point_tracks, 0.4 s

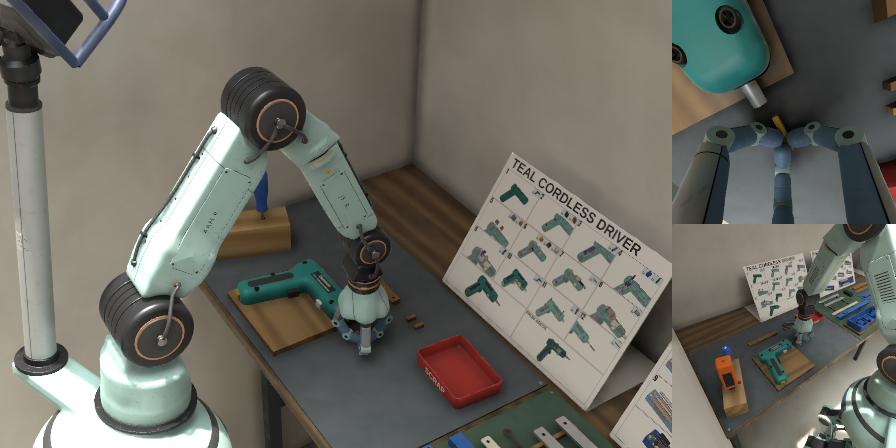R 51 228 1812, 0 80 60, 90 25 -34, 5, tips 0 -10 132, 10 7 132, -9 3 132. Base. Camera 1263, 0 -80 -59
0: (362.7, 295.7, 1.739)
1: (355.8, 341.6, 1.816)
2: (368.0, 345.5, 1.807)
3: (0.000, -0.010, 0.132)
4: (0.010, 0.007, 0.132)
5: (-0.009, 0.003, 0.132)
base: (0.000, 0.000, 0.000)

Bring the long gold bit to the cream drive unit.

0: (362.7, 297.3, 1.741)
1: (357.0, 343.4, 1.817)
2: (366.7, 346.5, 1.810)
3: (0.000, -0.009, 0.131)
4: (0.005, 0.003, 0.129)
5: (-0.005, 0.003, 0.129)
base: (0.000, 0.000, 0.001)
